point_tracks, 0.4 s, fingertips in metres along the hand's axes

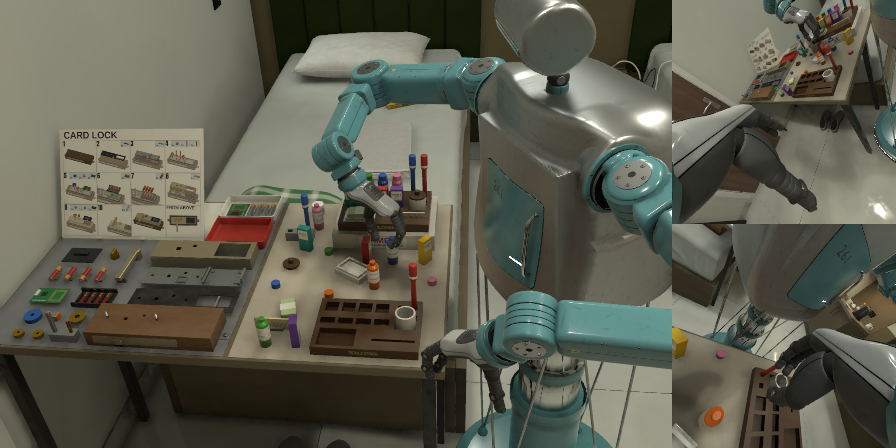R 106 31 1516, 9 83 54, 82 25 -52, 28, tips 15 25 124, 24 69 125, 7 69 126. L 198 247 1060, 9 83 56, 72 34 -61, 96, tips 15 12 123, 21 -106 124, 4 -106 125. Base. Camera 1854, -9 -83 -55
0: (380.5, 189.7, 1.450)
1: (374.2, 234.4, 1.528)
2: (393.2, 240.2, 1.503)
3 thumb: (0.015, 0.025, 0.124)
4 index: (0.024, 0.069, 0.125)
5 middle: (0.007, 0.069, 0.126)
10: (466.7, 326.7, 0.993)
11: (498.0, 404.2, 1.025)
12: (434.3, 367.7, 1.095)
13 thumb: (0.015, 0.012, 0.123)
14 index: (0.021, -0.106, 0.124)
15 middle: (0.004, -0.106, 0.125)
base: (0.000, 0.000, 0.000)

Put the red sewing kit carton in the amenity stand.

0: (367.0, 179.8, 1.544)
1: (360.3, 223.5, 1.618)
2: (380.5, 226.0, 1.602)
4 index: (0.023, 0.068, 0.125)
10: (466.4, 326.5, 0.993)
11: (497.8, 404.0, 1.025)
12: (434.1, 367.6, 1.095)
